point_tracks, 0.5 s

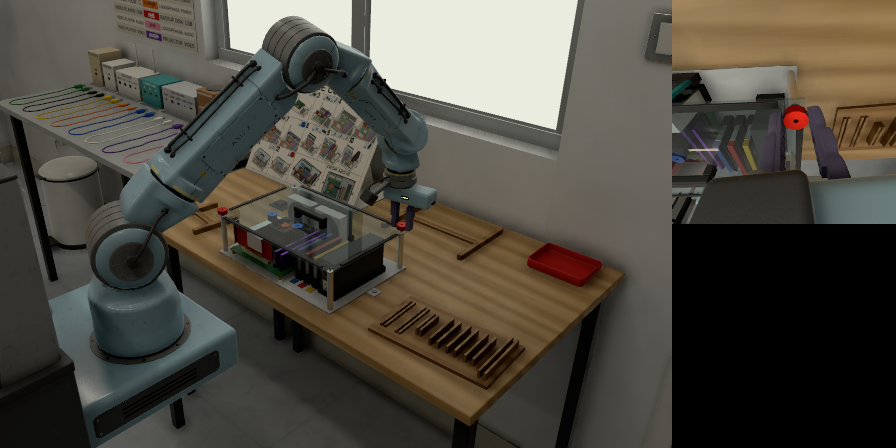R 129 -6 1366, -1 89 46, 83 26 -49, 22. Base. Camera 742, 0 -89 -46
0: (399.5, 167.3, 1.311)
1: (387.9, 217.7, 1.377)
2: (405.3, 222.8, 1.356)
base: (0.000, 0.000, 0.000)

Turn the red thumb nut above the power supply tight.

0: (404.8, 166.3, 1.316)
1: (402.8, 215.2, 1.388)
2: (400.9, 222.8, 1.356)
